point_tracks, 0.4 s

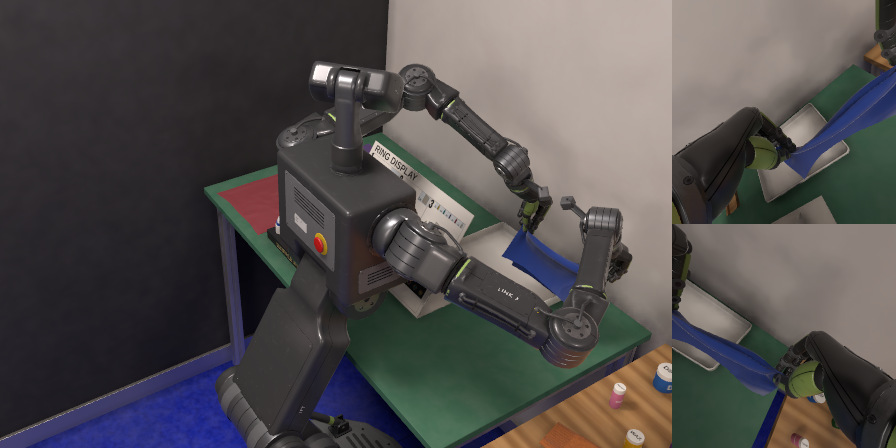R 584 111 1758, -18 76 62, 79 -26 55, 0, tips 18 38 124, 21 54 125, 5 52 122, -13 55 122, -27 57 109. L 474 9 1896, -11 82 56, -88 19 -44, 0, tips 11 -43 124, 24 -46 124, 4 -55 127, -12 -47 121, -27 -49 109. Base. Camera 1347, 1 -81 -59
0: (612.9, 232.0, 1.683)
1: (589.1, 273.2, 1.752)
2: (594.5, 270.6, 1.763)
3: (0.018, 0.038, 0.124)
4: (0.021, 0.054, 0.125)
5: (0.005, 0.052, 0.122)
6: (-0.013, 0.055, 0.122)
7: (-0.027, 0.057, 0.109)
10: (541.1, 185.3, 1.829)
11: (525.2, 227.5, 1.892)
12: (531.4, 226.0, 1.900)
13: (0.011, -0.043, 0.124)
14: (0.024, -0.046, 0.124)
15: (0.004, -0.055, 0.127)
16: (-0.012, -0.047, 0.121)
17: (-0.027, -0.049, 0.109)
base: (0.000, 0.000, 0.000)

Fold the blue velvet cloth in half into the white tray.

0: (612.1, 232.0, 1.680)
1: (588.4, 273.3, 1.750)
2: (593.8, 270.7, 1.761)
3: (0.018, 0.045, 0.122)
4: (0.021, 0.049, 0.123)
5: (0.005, 0.048, 0.120)
10: (540.2, 185.2, 1.826)
11: (524.4, 227.5, 1.889)
12: (530.6, 225.9, 1.898)
13: (0.017, -0.067, 0.114)
14: (0.020, -0.037, 0.120)
15: (0.005, -0.044, 0.122)
base: (0.003, 0.000, -0.001)
